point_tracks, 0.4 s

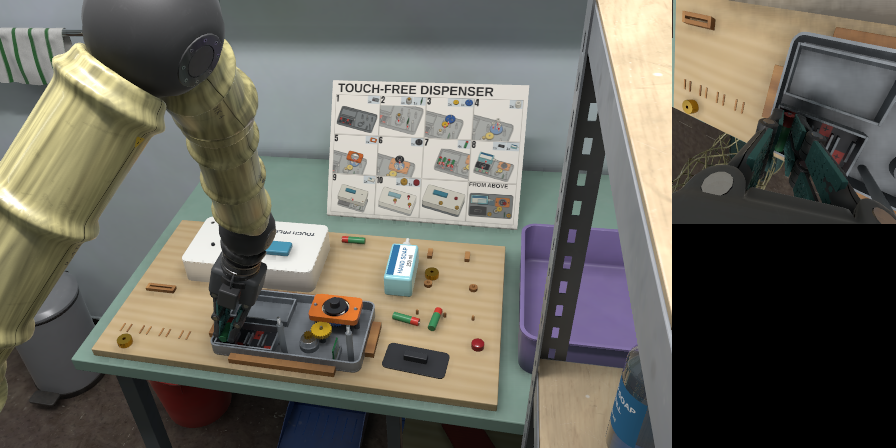R -188 175 1147, -23 73 64, 94 32 -4, 14. Base. Camera 866, -8 -80 -59
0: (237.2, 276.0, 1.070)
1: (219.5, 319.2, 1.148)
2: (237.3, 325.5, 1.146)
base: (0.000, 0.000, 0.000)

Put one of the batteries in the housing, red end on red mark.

0: (237.9, 280.3, 1.076)
1: (222.2, 323.7, 1.153)
2: (236.2, 328.7, 1.152)
